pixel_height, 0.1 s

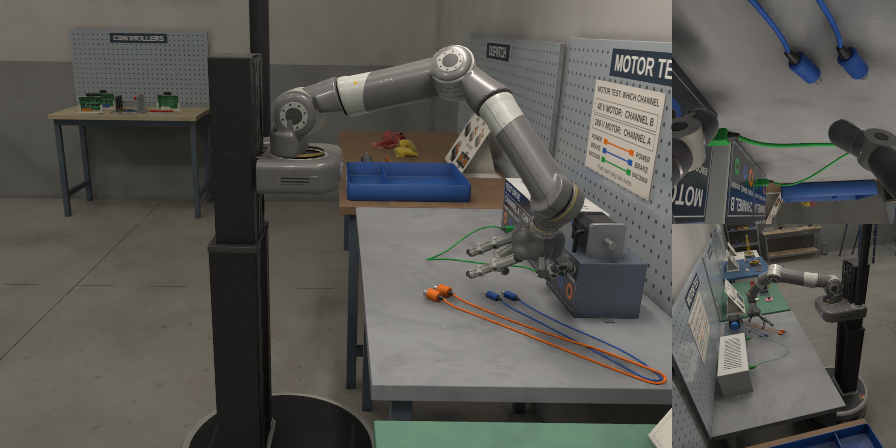R 451 545 1394, 1 80 60, -99 -6 11, 81, tips 0 -61 176, 30 124 157, 0 43 174, -30 125 157. Base. Camera 625, 0 30 95, 100 -1 0

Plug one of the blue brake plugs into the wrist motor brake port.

R523276071498472502480t500510500i500500501m500488487
